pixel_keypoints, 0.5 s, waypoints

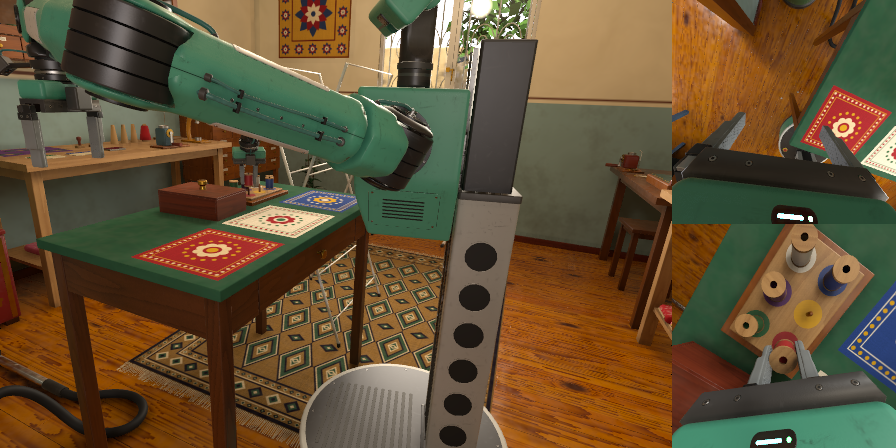R -320 -160 1452, -13 85 51, 93 -7 35, 32. L -461 -119 691, -4 95 30, 21 -28 94, 110. Base. Camera 1148, 4 -95 -29

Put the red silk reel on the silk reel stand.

R413392502407439504418438501 L224287500 B500500500
